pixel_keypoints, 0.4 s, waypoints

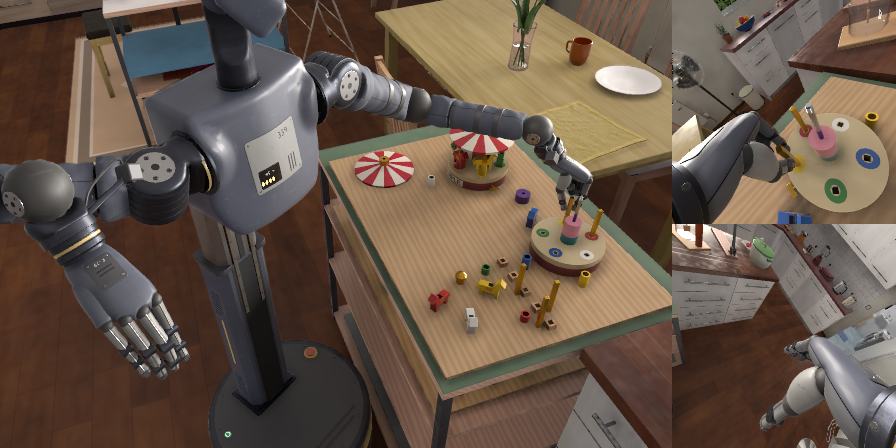R -241 141 720, 5 74 67, 76 40 -51, 96, tips 15 -12 123, 21 106 124, 4 106 125, -13 107 122, -28 104 102. L 590 -46 1394, 5 85 52, -99 -3 14, 2, tips 15 -34 125, 16 -57 126, 7 -44 66, -10 -41 60, -21 -40 54. Base. Camera 1903, -5 -74 -67

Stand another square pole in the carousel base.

L748366452728434457747436452t500512500i499485500m500500504r500500503l500500504 B500500500
